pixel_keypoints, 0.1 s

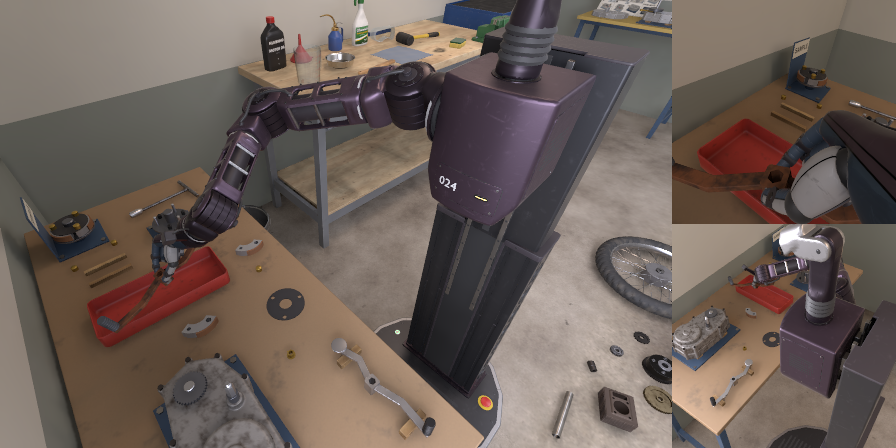R -354 101 719, -31 91 27, -79 -40 47, 8, tips 13 25 104, 13 53 105, 5 38 52, -9 35 48, -18 35 43. Base. Camera 1490, -1 -75 -66

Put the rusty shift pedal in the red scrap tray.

R337495549325571556322563553t505529487i506473487m500500500r500500500l501499501 B500500500
